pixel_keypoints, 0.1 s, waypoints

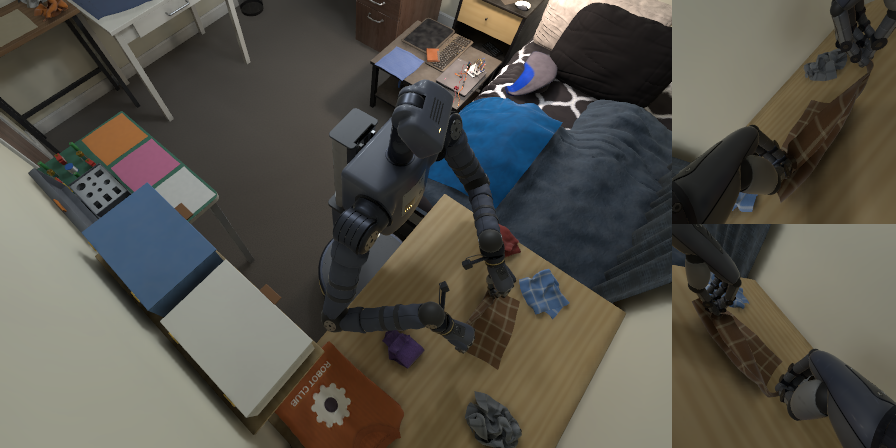R 390 358 1146, 11 46 88, 94 25 -25, 0, tips 14 52 119, 21 56 125, 4 54 124, -13 51 122, -27 53 109. L 539 233 1237, 7 50 87, -50 -73 46, 0, tips 17 -52 120, 19 -58 126, 3 -52 124, -13 -49 121, -27 -51 109. Base. Camera 1310, -3 -44 -90

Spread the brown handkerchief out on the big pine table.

R619648523608657521614661522t504517491i499483493m500493497r500501500l500500500 L656578519644592518647598519t503481489i501522491m501507497r500500500l500500500 B500500500
